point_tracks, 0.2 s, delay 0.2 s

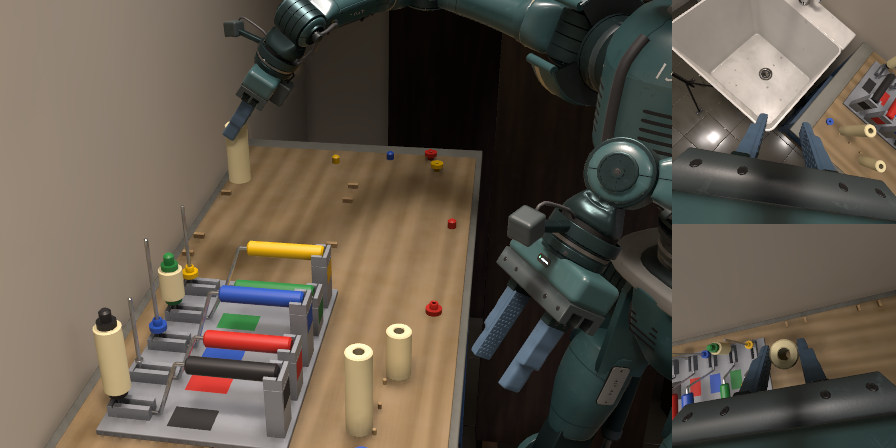R -162 -158 1453, -52 70 49, 18 -47 87, 35. L 156 130 855, -49 84 24, -34 -44 83, 44. Base. Camera 807, -2 -88 -48
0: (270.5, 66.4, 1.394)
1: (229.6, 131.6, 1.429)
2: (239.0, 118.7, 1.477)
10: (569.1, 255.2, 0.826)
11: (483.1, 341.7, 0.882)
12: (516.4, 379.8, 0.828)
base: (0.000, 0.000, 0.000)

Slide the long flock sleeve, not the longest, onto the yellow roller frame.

0: (251.6, 69.1, 1.303)
1: (209.1, 137.6, 1.340)
2: (218.2, 125.8, 1.381)
10: (569.1, 255.4, 0.826)
11: (483.0, 341.9, 0.882)
12: (516.3, 380.0, 0.828)
